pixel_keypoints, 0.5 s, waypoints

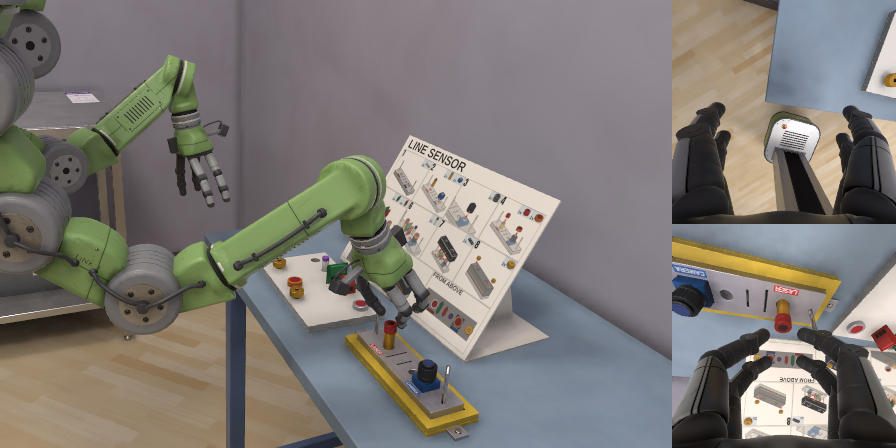R 98 132 1031, 31 72 62, -64 -33 70, 30, tips 18 -23 147, 18 23 146, -18 22 146, -18 -23 146. L -290 -67 1425, 15 93 34, 57 20 -79, 126, tips 18 74 147, 18 -74 147, -18 -74 147, -18 74 147. Base. Camera 598, 6 -92 -38

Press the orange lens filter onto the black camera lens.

R517492533551582530523561536t500494500i500506500m500506500r500494500 L355374500382461500354445500 B500500500
